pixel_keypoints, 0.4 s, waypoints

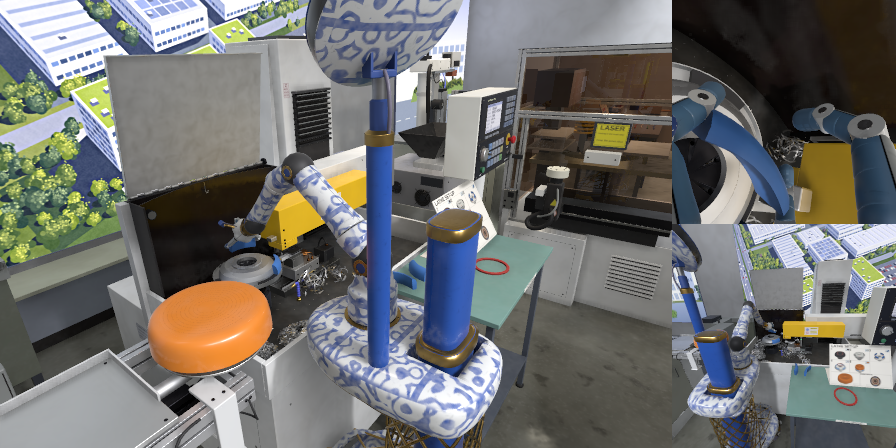R -389 43 1621, -44 18 88, 59 -68 43, 79, tips 0 -63 146, 15 8 140, -52 32 145. Base. Camera 947, -4 -93 -38

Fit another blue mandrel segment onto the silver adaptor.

R406503536402520548418502532t501528499i500500500m529465495 B500500500
